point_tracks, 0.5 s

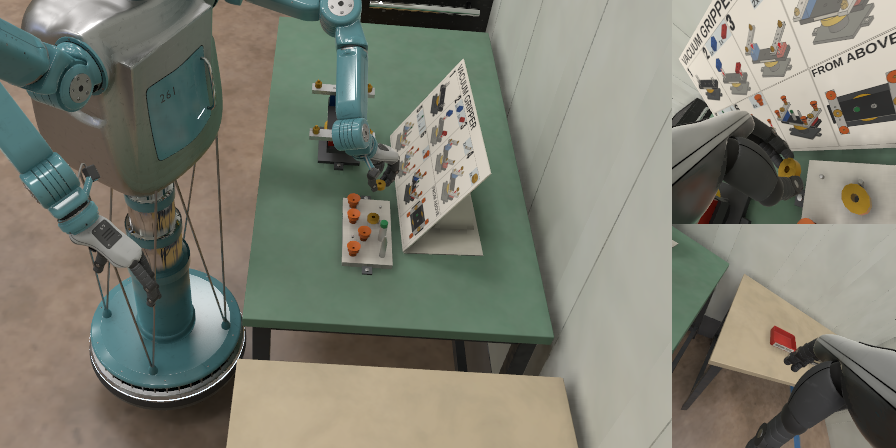R -357 98 1313, -8 69 72, 88 39 -27, 96, tips 15 -12 123, 21 106 124, 4 106 125. L 106 -96 1853, -8 69 72, -75 44 -50, 22, tips 15 -29 124, 21 -65 125, 4 -66 125. Base. Camera 2198, 8 -69 -72
0: (116.1, 232.7, 1.226)
1: (97.9, 266.6, 1.329)
2: (152.9, 294.5, 1.297)
3: (0.015, -0.012, 0.123)
4: (0.021, 0.106, 0.124)
5: (0.004, 0.106, 0.125)
10: (385.5, 144.7, 1.767)
11: (373.0, 186.5, 1.843)
12: (385.6, 179.3, 1.864)
13: (0.015, -0.029, 0.124)
14: (0.021, -0.065, 0.125)
15: (0.004, -0.066, 0.125)
base: (0.000, 0.000, 0.000)

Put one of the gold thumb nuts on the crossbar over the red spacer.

0: (116.1, 232.6, 1.226)
1: (97.9, 266.6, 1.329)
2: (152.9, 294.5, 1.297)
10: (371.5, 108.4, 1.762)
11: (365.5, 151.8, 1.840)
12: (366.2, 144.4, 1.859)
13: (0.017, -0.045, 0.120)
14: (0.020, -0.054, 0.122)
15: (0.005, -0.060, 0.123)
